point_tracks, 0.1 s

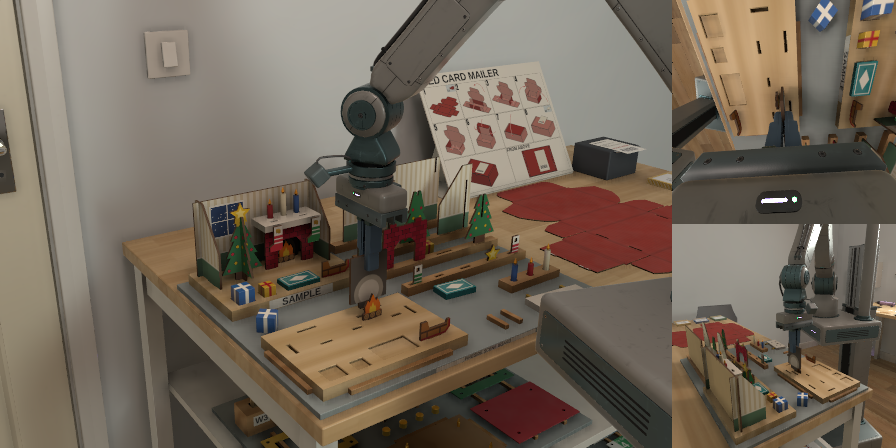R 48 53 1070, -1 93 36, -57 -30 77, 3. Camera 549, 1 -93 -36
0: (369.8, 181.3, 1.027)
1: (372.6, 262.0, 1.061)
2: (363.3, 256.8, 1.079)

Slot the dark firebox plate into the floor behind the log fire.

0: (369.2, 185.2, 1.028)
1: (371.3, 265.5, 1.064)
2: (363.1, 260.8, 1.079)
